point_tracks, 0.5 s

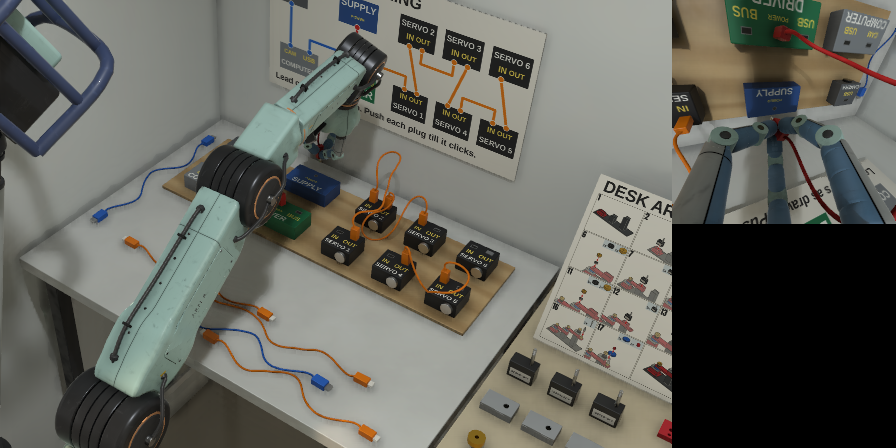R -30 -150 1777, -27 50 82, -43 -83 36, 13, tips 0 -18 146, 12 -5 144, -11 -7 143. Base. Camera 1152, 5 -77 -64
0: (336.4, 106.6, 1.679)
1: (322.7, 151.3, 1.771)
2: (315.4, 137.4, 1.783)
3: (0.000, -0.018, 0.146)
4: (0.012, -0.005, 0.144)
5: (-0.011, -0.007, 0.143)
base: (0.000, 0.000, 0.000)

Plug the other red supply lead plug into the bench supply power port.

0: (343.1, 125.5, 1.725)
1: (323.0, 164.6, 1.819)
2: (311.1, 145.3, 1.826)
3: (0.000, -0.014, 0.145)
4: (-0.021, -0.010, 0.120)
5: (0.022, -0.011, 0.120)
